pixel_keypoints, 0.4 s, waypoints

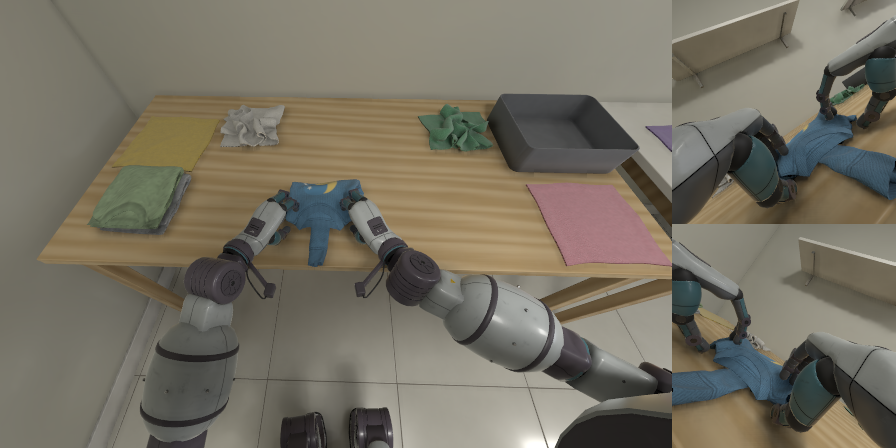R 40 -17 683, -24 -9 97, -29 -94 -16, 44, tips 21 26 153, 30 90 155, 6 91 154. L -128 -14 682, 23 -8 97, -29 95 15, 43, tips 22 -27 153, 30 -90 154, 6 -91 155. Base. Head -5 57. Camera 1385, 0 -54 -84

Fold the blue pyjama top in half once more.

R529494506516504504510475506t500505500i500495500m500496500 L431496508450505506455476508t500496500i500504500m500505500 E501500
